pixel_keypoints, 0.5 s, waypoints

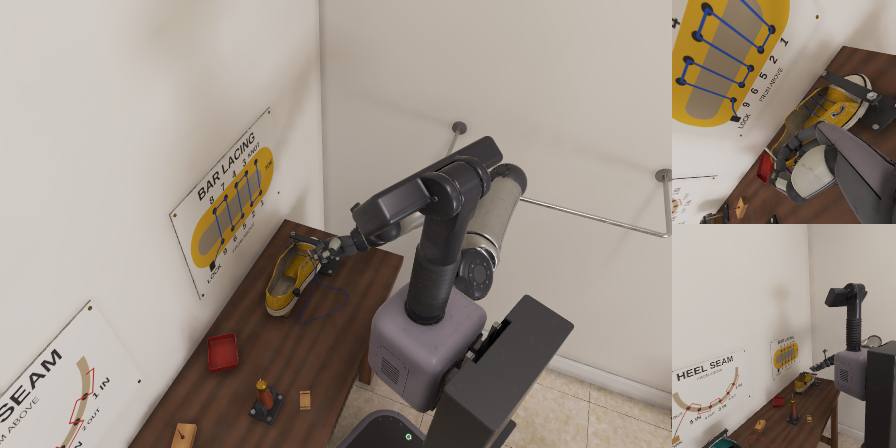R -60 87 1163, -75 48 -46, -50 4 87, 0, tips 15 33 90, 16 44 92, 5 38 53, -8 36 46. Base. Camera 1098, 0 -69 -73

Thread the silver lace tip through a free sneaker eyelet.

R516500486481551538483550540t502512492i502487491m500500500r500500500 B500500500
